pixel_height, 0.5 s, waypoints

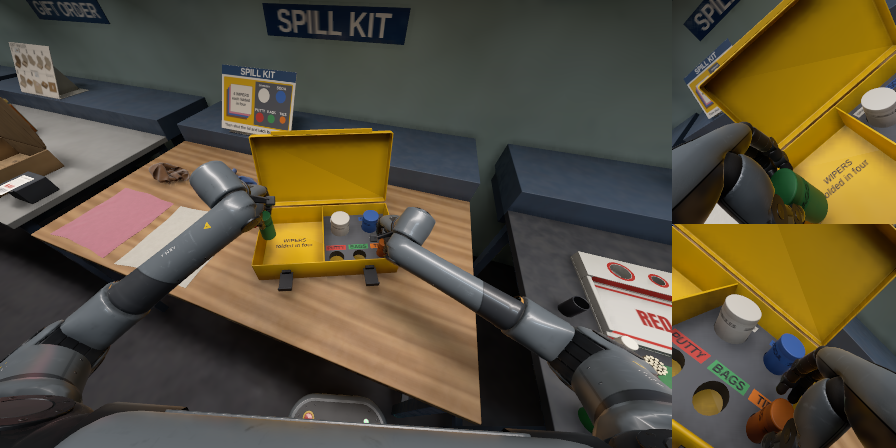R 155 573 440, 1 100 0, -7 0 100, 44, tips 17 16 124, 26 77 125, 6 77 125, -13 40 66. L -202 453 433, -1 100 0, 1 0 -100, 34, tips 17 -20 123, 26 -70 125, 6 -70 125, -14 -42 57. Base. Head 3 48. Camera 669, 0 74 67, 100 0 0

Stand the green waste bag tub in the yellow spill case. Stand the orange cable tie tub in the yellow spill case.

R393229160500498500501t500500500i500500500m500499500r500500500 L296215216500518500486t502475493i499514497m500511496r500501500 B500500500
